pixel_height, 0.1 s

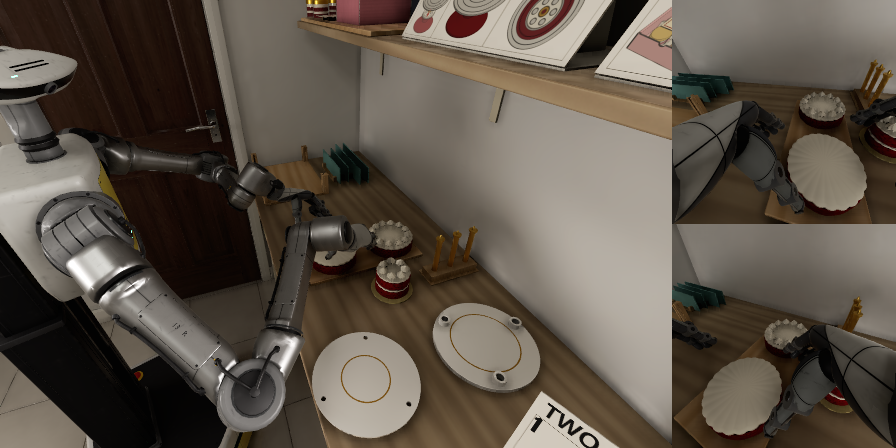R 15 596 728, -26 86 45, 87 0 50, 104, tips 9 -10 133, 25 112 135, 6 113 135, -11 113 131. L -83 594 845, 39 85 -34, -64 -1 -77, 104, tips 9 10 133, 25 -112 135, 6 -113 135, -11 -113 131. Base. Camera 709, -1 58 82, 100 2 0

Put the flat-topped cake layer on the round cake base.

R345247108t500500500i500500500m500500500r500500500 L313224110501500500500
